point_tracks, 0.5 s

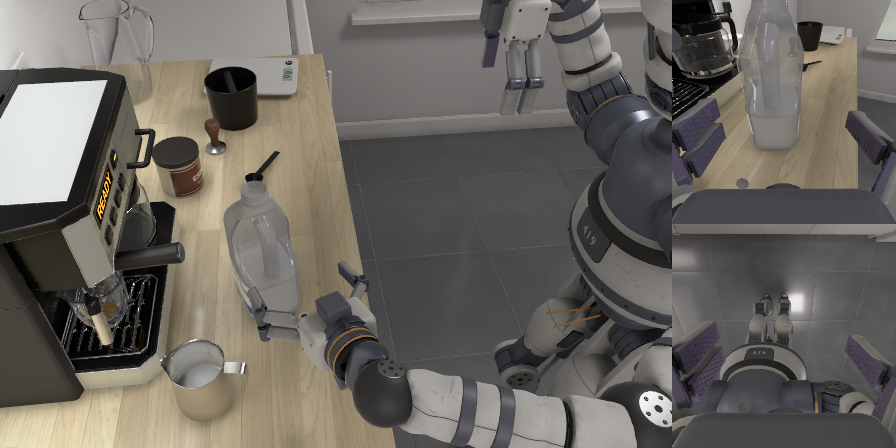R 244 -201 841, 0 71 70, -11 -70 71, 120. L -51 82 781, -44 -42 79, 89 -32 33, 120. Camera 1648, 0 -71 -70
0: (517.8, 8.6, 0.756)
1: (515.0, 114.1, 0.791)
2: (485.4, 63.8, 0.890)
10: (337.2, 332.3, 0.686)
11: (343.0, 264.9, 0.804)
12: (250.6, 301.1, 0.758)

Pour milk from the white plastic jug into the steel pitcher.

0: (518.1, 8.3, 0.756)
1: (515.2, 113.9, 0.791)
2: (485.5, 63.6, 0.890)
10: (359.0, 324.2, 0.650)
11: (362.9, 254.8, 0.767)
12: (266.7, 291.6, 0.723)
